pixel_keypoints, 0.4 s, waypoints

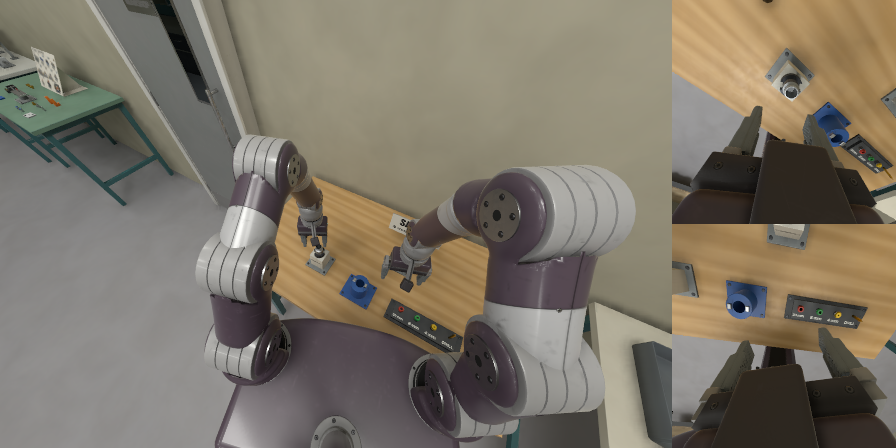R 195 156 668, 0 61 79, 98 15 -12, 94. L -76 66 810, 0 62 78, 100 2 -1, 60. Base. Camera 878, 0 -61 -80

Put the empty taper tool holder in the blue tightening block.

R574547499545571499583582499 L480497555492524553471527546 B500500500
